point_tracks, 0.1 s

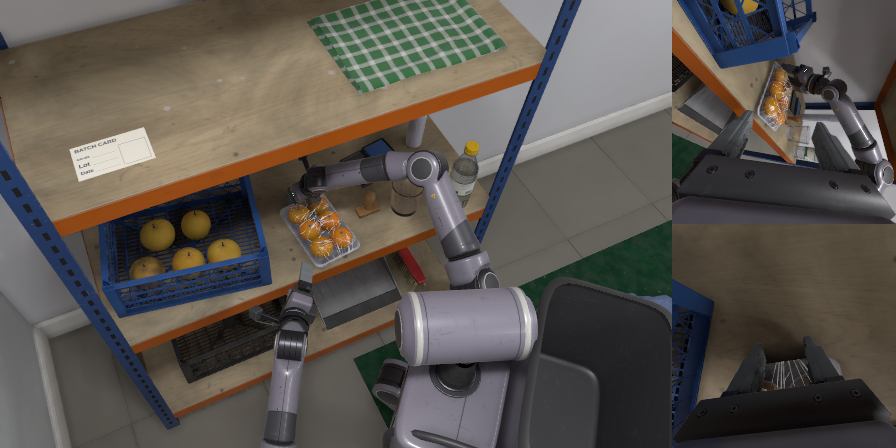R -106 -83 1750, -30 16 94, 85 -41 34, 54. L -86 138 1456, 5 -57 82, 37 -75 -54, 83. Camera 1428, 3 -57 -82
0: (309.1, 185.3, 1.637)
1: (287.0, 199.5, 1.737)
2: (309.3, 189.3, 1.762)
10: (294.0, 315.3, 1.358)
11: (306.5, 265.2, 1.428)
12: (292.0, 295.3, 1.484)

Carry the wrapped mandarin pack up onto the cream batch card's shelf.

0: (311.7, 196.3, 1.621)
1: (289.0, 212.0, 1.719)
2: (310.2, 199.9, 1.746)
10: (294.0, 315.3, 1.358)
11: (306.4, 265.2, 1.429)
12: (292.0, 295.4, 1.485)
